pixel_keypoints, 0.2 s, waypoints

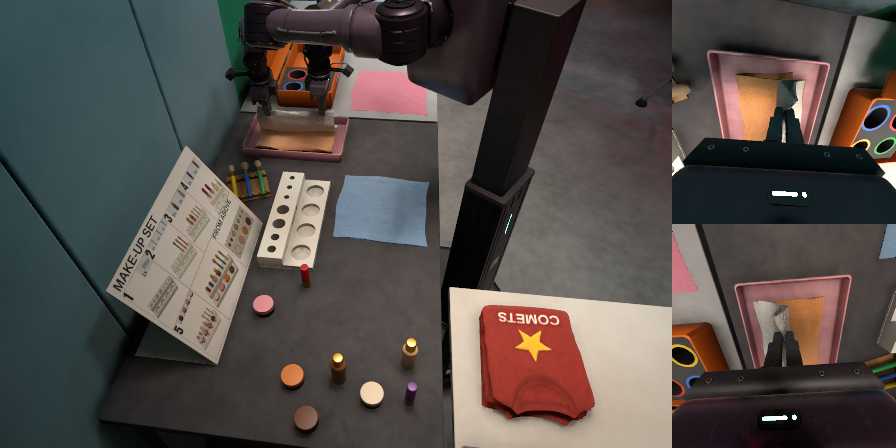R -43 -357 1472, 4 67 74, -13 74 -66, 5. L -217 -362 1493, 5 54 84, 12 -84 53, 4. Base. Camera 963, -3 -67 -74

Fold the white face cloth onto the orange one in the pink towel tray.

R483285501486331503485341498 L424291502432334499431339502 B500500499
